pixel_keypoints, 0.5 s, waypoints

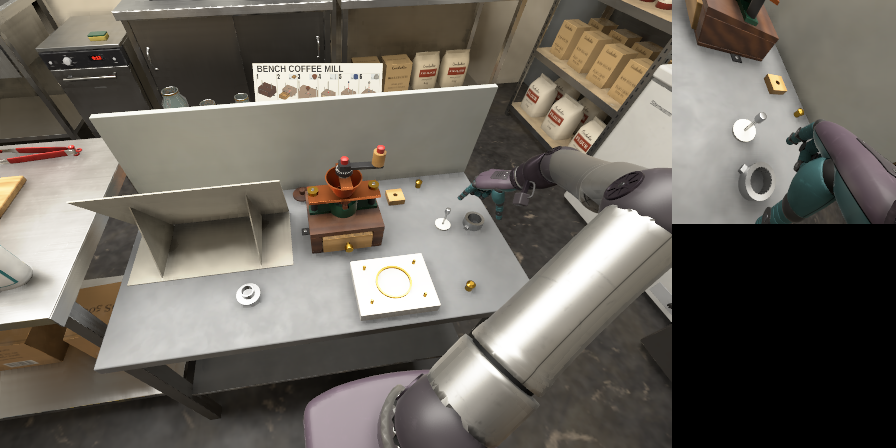R 395 -50 882, 7 58 81, -75 -50 43, 68, tips 15 -10 124, 15 102 125, 7 43 75, -10 40 66, -21 39 59. Base. Head -9 50. Camera 1483, 0 -64 -77

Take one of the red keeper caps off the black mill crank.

R640378432627447430611431415t500526501i500478501m500500500r500500500l500500500 B500500500
